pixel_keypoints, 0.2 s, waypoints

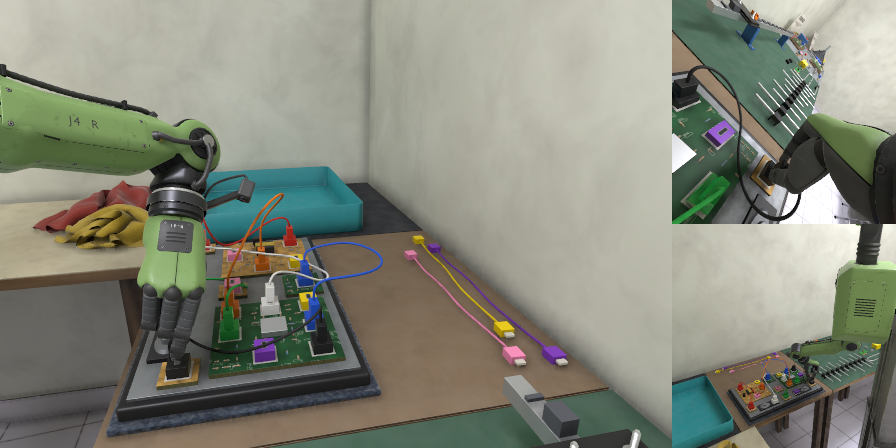R -178 132 500, -20 94 27, 29 31 -90, 5, tips 21 33 124, 16 61 125, 7 45 63, -10 43 56. Base. Camera 359, -1 -95 -32

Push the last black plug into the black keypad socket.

R341534485340674491338691499t499530486i506470485m500500500r500499500 B500500500
